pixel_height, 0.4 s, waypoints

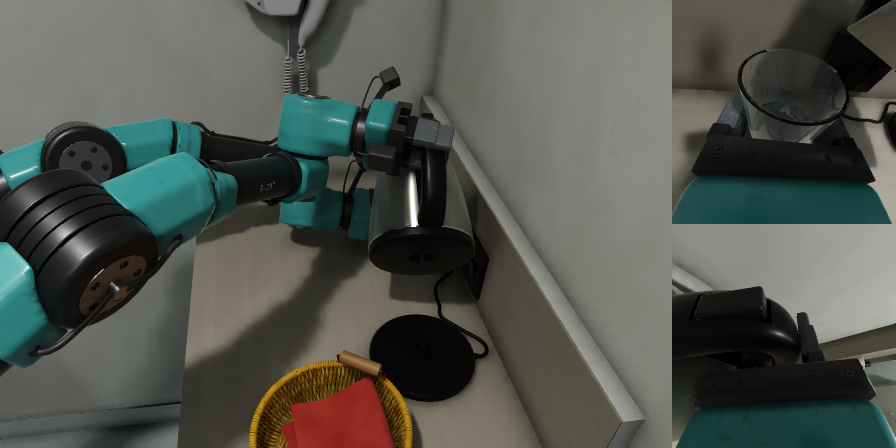R 151 376 660, 97 6 -25, -2 -95 -32, 32. L 139 612 813, 99 14 1, 1 1 -100, 74. Camera 667, 1 61 79, 100 -2 0

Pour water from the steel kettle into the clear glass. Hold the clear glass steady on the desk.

R443137301489494497468 L404218055500500500490
